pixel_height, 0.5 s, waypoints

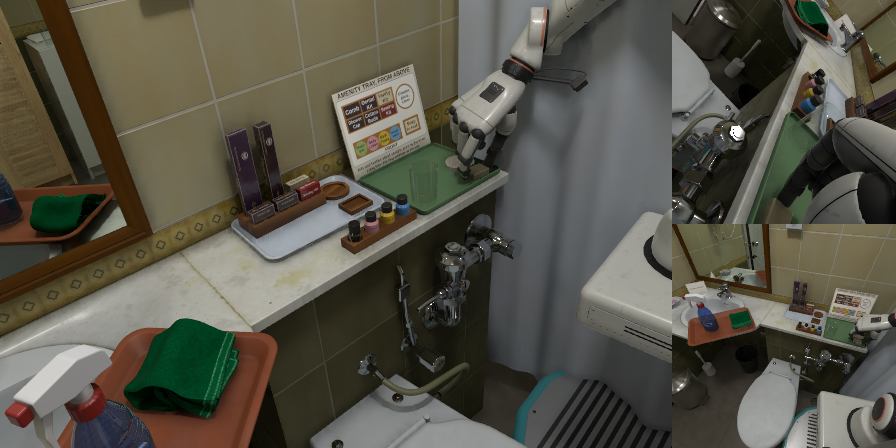R 241 550 1003, -11 98 18, -84 0 -54, 23, tips 21 35 176, 22 98 178, 9 61 93, -14 58 84, -30 58 75. Base. Camera 577, -6 55 83, 99 12 0

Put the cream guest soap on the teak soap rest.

R468143085500500500486t501511498i501490498m500502497r499502497l500501497 B500500500
